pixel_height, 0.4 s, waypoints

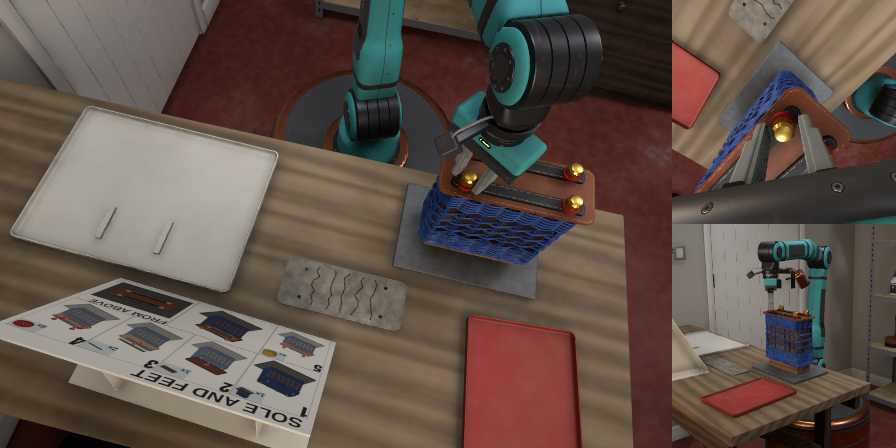R 222 556 327, 0 100 0, -65 0 76, 31. Base. Camera 826, 4 91 40, 100 -5 0

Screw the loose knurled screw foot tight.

R469175270501406500500 B500500500
